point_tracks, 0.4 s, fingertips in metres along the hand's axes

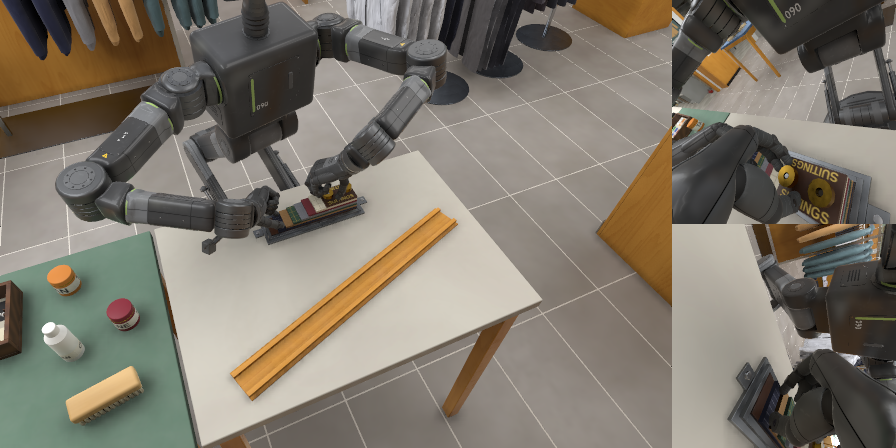R -145 -13 1111, 57 32 76, -40 -70 59, 12, tips 14 28 124, 15 67 125, 6 43 73, -10 41 65, -21 40 59. L -17 -76 1115, 0 64 77, 95 23 -20, 32, tips 15 -23 124, 24 -70 125, 6 -70 125, -10 -40 66, -22 -39 59. Base. Camera 872, 0 -65 -76
0: (240.1, 200.4, 1.020)
1: (277.9, 222.3, 1.101)
2: (273.7, 213.2, 1.120)
3 thumb: (0.014, 0.028, 0.124)
4 index: (0.015, 0.067, 0.125)
5 middle: (0.006, 0.043, 0.073)
6 ring: (-0.010, 0.041, 0.065)
7 little: (-0.021, 0.040, 0.059)
10: (327.3, 155.1, 1.023)
11: (338.0, 194.3, 1.110)
12: (318.1, 189.7, 1.120)
13 thumb: (0.015, -0.023, 0.124)
14 index: (0.024, -0.070, 0.125)
15 middle: (0.006, -0.070, 0.125)
16 ring: (-0.010, -0.040, 0.066)
17 little: (-0.022, -0.039, 0.059)
base: (0.000, 0.000, 0.000)

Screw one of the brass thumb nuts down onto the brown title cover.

0: (240.8, 201.4, 1.023)
1: (278.2, 223.5, 1.104)
2: (274.0, 214.4, 1.124)
3 thumb: (0.015, 0.027, 0.124)
4 index: (0.015, 0.066, 0.125)
5 middle: (0.006, 0.043, 0.072)
6 ring: (-0.010, 0.041, 0.064)
10: (325.9, 155.1, 1.025)
11: (334.6, 193.7, 1.113)
12: (319.0, 190.2, 1.120)
13 thumb: (0.015, -0.030, 0.125)
14 index: (0.024, -0.064, 0.125)
15 middle: (0.006, -0.067, 0.125)
